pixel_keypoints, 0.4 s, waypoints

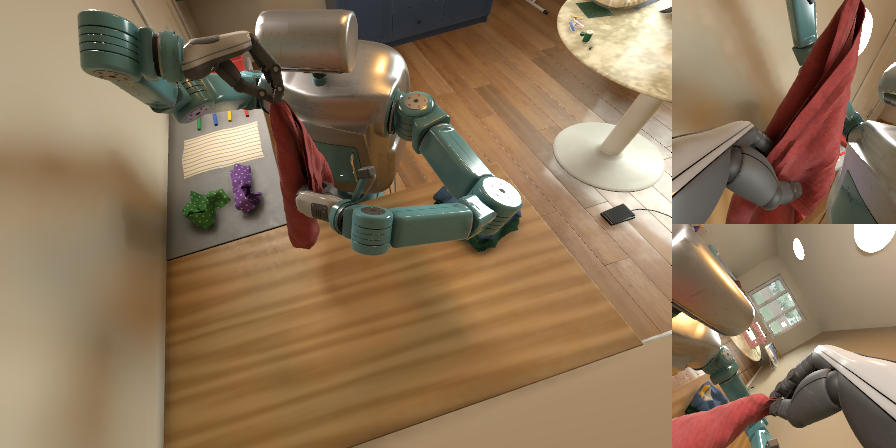R -99 -214 526, 64 47 61, 72 -66 -24, 0, tips 14 39 124, 22 50 126, 4 45 124. L -39 -83 712, 4 -45 89, 99 -8 -8, 9, tips 16 -32 124, 21 -55 126, 4 -58 126. Base. Camera 818, -12 -54 -83

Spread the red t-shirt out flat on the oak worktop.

R375213500t506538478i496473485m501489493 L476478500486444500477445499t500492500i500508498m500510500 B500500500
